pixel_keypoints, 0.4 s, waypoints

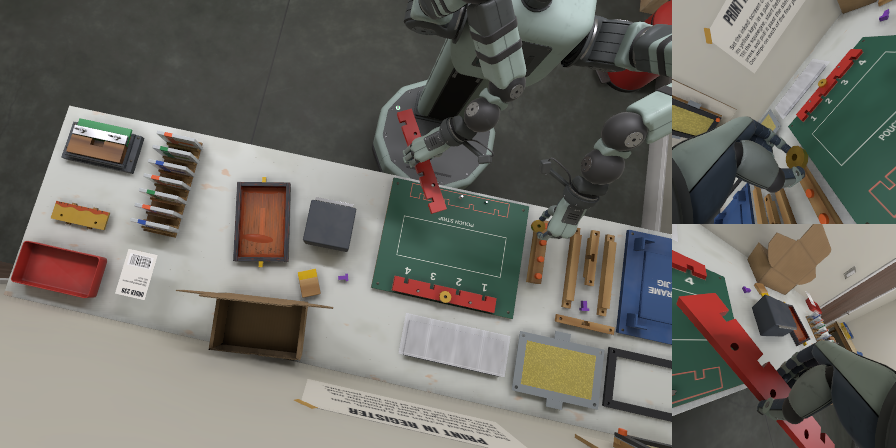R 204 -155 1001, -7 16 99, -94 33 -12, 32, tips 12 8 104, 15 53 105, 3 53 105, -9 52 102. L 475 7 935, 0 15 99, 22 -96 15, 14, tips 12 -20 104, 12 -56 105, 5 -37 53, -8 -36 48. Base. Camera 1097, 1 -16 -99

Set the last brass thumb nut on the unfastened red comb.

R621411530609425526601442526t500535491i502483493m501491496r500496499 L733490500704496499703509501t501492499i501507498m500500500r500500500 B500500500
